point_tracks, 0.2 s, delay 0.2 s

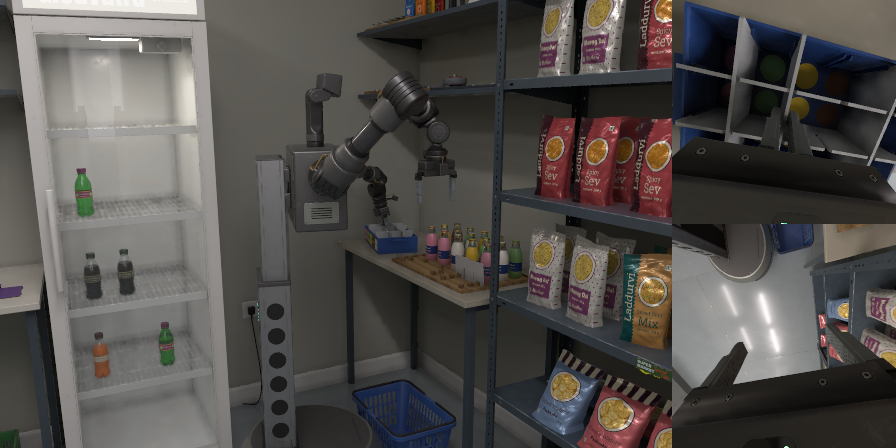R 317 -82 1893, 2 98 20, 91 -10 41, 110. L 259 22 3001, 28 93 23, 14 19 -97, 11. Base. Camera 1499, -2 -98 -20
0: (435.4, 159.3, 1.869)
1: (417.3, 198.7, 1.867)
2: (451.7, 195.5, 1.919)
10: (380.3, 204.9, 2.974)
11: (387.2, 227.9, 2.986)
12: (385.8, 226.7, 3.016)
base: (0.000, 0.000, 0.000)

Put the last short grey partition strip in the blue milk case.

0: (435.4, 159.3, 1.869)
1: (417.3, 198.8, 1.866)
2: (451.7, 195.6, 1.919)
10: (380.3, 204.9, 2.974)
11: (387.5, 228.2, 2.979)
12: (385.5, 226.4, 3.022)
